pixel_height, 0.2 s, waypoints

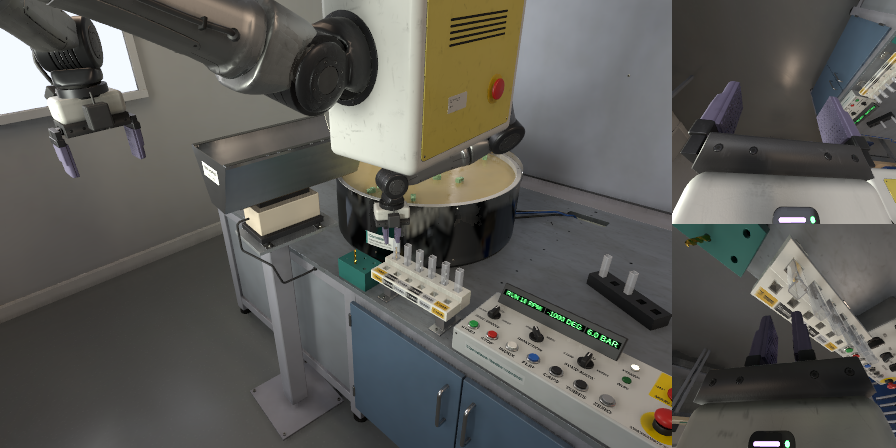R 125 647 1082, 0 100 0, 100 0 6, 21. L -390 224 668, 0 100 0, 72 0 69, 94. Base. Camera 858, -3 48 88, 100 6 0

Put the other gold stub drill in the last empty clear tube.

R373233203500529500500 L104157634500500500500 B500500500
